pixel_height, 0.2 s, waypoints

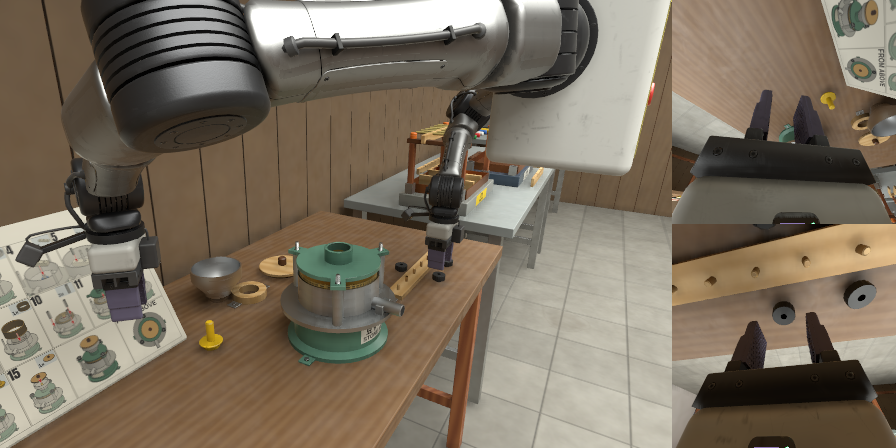R 259 448 997, 0 100 0, 51 0 86, 51. L -287 317 546, 0 100 0, -24 0 97, 30. Base. Camera 505, 0 34 94, 100 -1 0

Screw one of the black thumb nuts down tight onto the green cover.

R438264042 L128303189
